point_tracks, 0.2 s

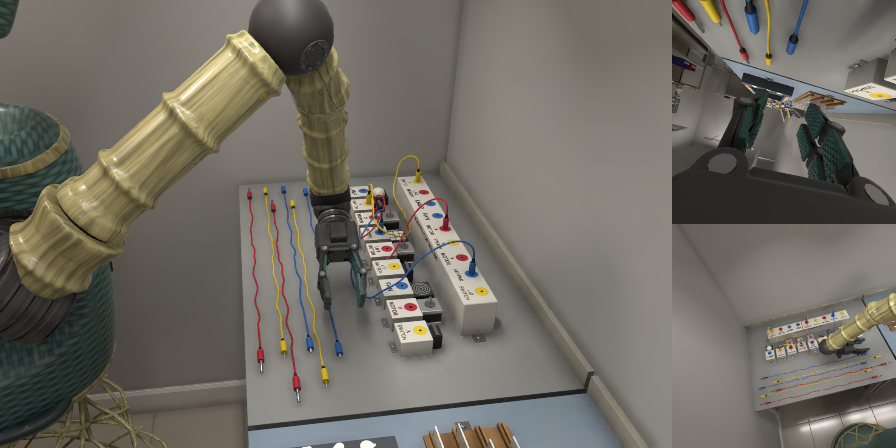R 15 129 1157, 12 82 -56, 99 -6 11, 50. Base. Camera 810, 1 -86 -51
0: (335.5, 239.0, 1.225)
1: (324.3, 294.7, 1.153)
2: (361.9, 291.9, 1.161)
base: (0.000, 0.000, 0.000)

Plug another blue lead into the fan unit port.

0: (330.3, 257.2, 1.243)
1: (318.9, 312.1, 1.168)
2: (356.0, 309.3, 1.176)
